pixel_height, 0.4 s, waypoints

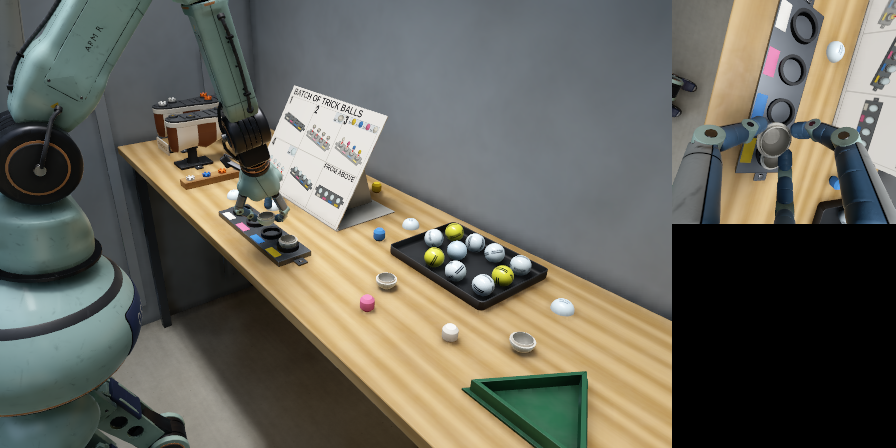R -153 495 1030, 4 89 46, 90 -24 38, 35, tips 0 -30 146, 15 8 142, -24 16 146. Base. Camera 585, 0 46 89, 100 0 0

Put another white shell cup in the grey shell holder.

R270214064500500500485t500509497i500500500m507489496 B500500500
